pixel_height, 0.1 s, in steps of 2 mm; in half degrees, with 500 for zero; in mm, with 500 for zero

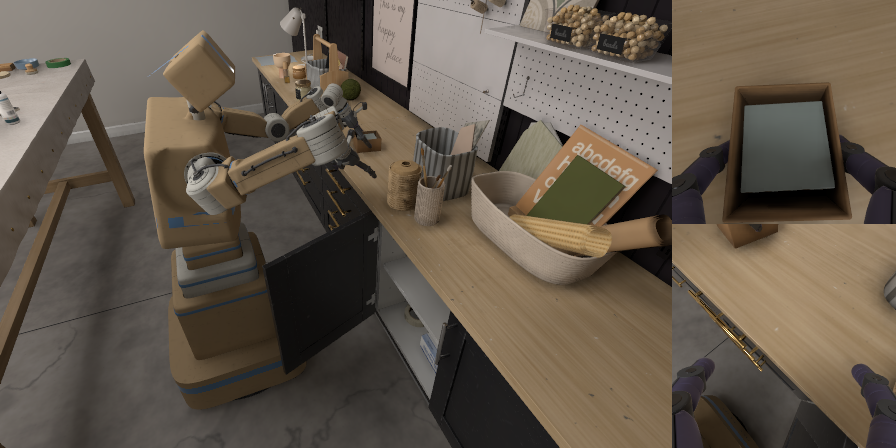R 43 643 1146, 28 78 55, 89 0 -46, 126, tips 0 -72 146, 0 71 146. L 103 672 1455, 57 82 9, 15 0 -99, 78, tips 0 48 146, 0 -46 147. Camera 1428, -2 60 80, 100 3 0

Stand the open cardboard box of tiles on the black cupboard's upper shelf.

R354170392t500500500i500500500 L366136386500502500485t500482498i500528496
